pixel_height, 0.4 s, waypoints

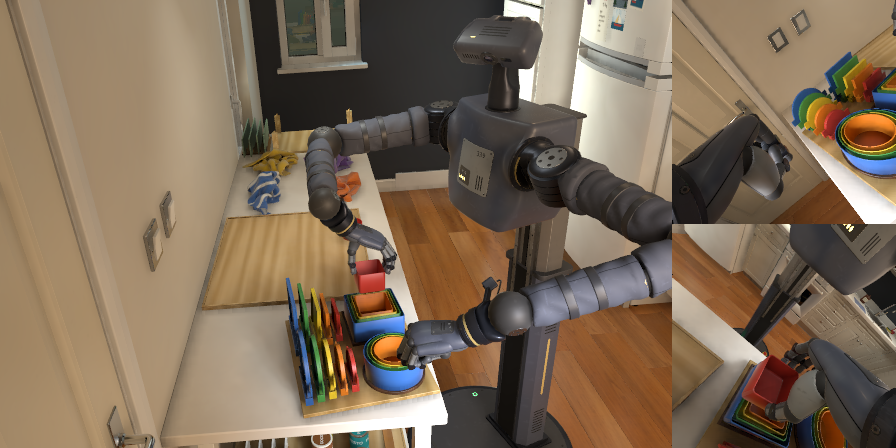R 45 732 1206, 0 100 0, 98 0 18, 63, tips 15 6 125, 21 84 125, 4 85 125, -13 85 122, -27 81 109. L 105 722 833, -31 94 14, 94 33 -13, 0, tips 21 -44 80, 17 -47 124, 6 -43 75, -10 -40 66, -22 -38 60. Base. Camera 894, -2 45 89, 100 5 0

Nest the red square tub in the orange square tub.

R372278151499499500485t500514500i500492500m500495500r500498500l500500500 L412362173t500500500i499499500m499500501r500500500l500500500
